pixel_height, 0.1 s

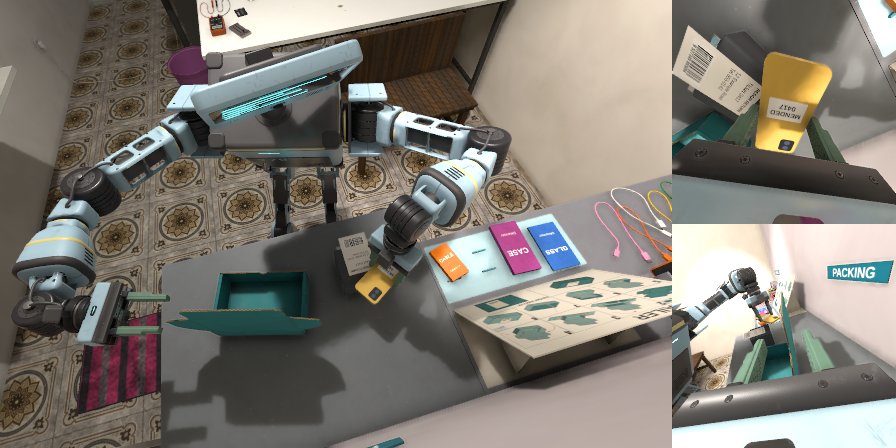R -372 605 146, 99 11 2, 2 0 -100, 50. L 92 737 276, -13 98 -16, 73 -1 -68, 67. Base. Camera 862, -4 87 49, 100 4 0

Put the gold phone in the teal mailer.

R157312257 L359278125501524501497 B500500500
